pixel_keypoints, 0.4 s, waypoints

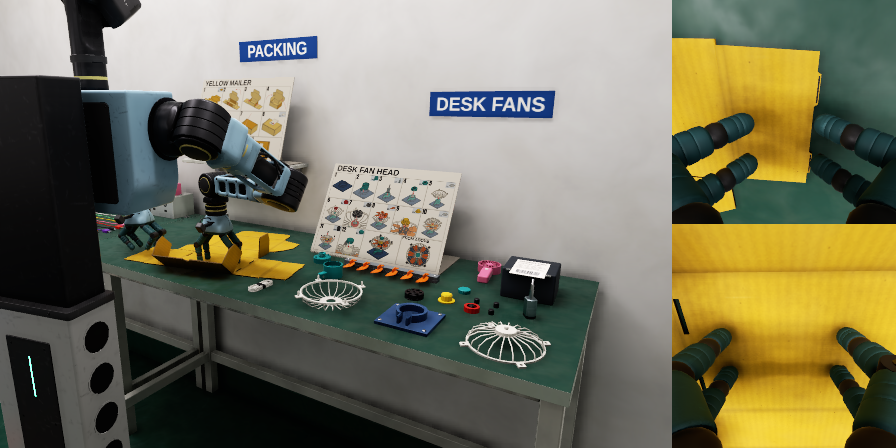R -340 101 1411, 0 97 24, -95 -8 32, 85, tips 19 -50 131, 19 51 131, -19 50 131, -19 -50 131. L -589 79 1497, 9 97 21, -94 2 33, 41, tips 19 28 113, 19 -29 113, -19 -29 113, -19 29 113. Base. Camera 455, 0 -97 -24

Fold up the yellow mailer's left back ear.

R382496501397557503370553500t500503500i500496501m500502501r500501501 L303485502300541503319541501t500500500i500500500m500500500r500500500 B500500500
